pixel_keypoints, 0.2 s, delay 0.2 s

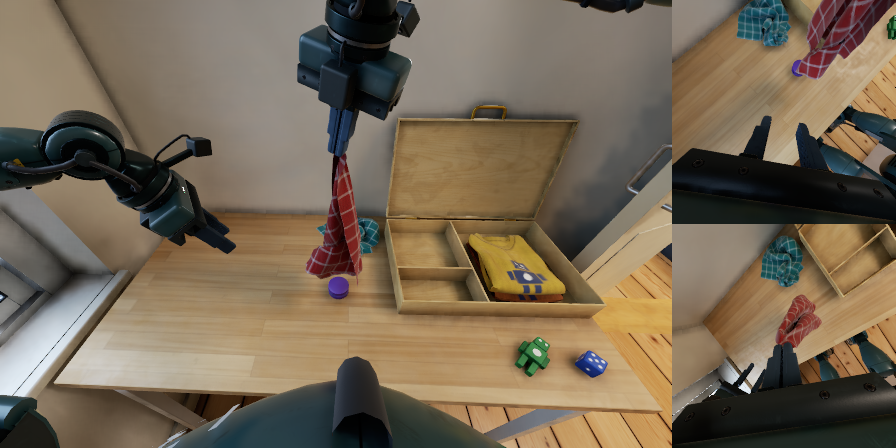R 3 -112 350, -15 55 82, 87 47 -16, 1. L -195 24 433, 37 53 77, 51 57 -64, 36. Base. Head 4 42. Camera 1320, 0 -74 -67

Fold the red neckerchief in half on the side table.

R513234547492367538500377535 L336473527402543518396514518 B500500500 E500500
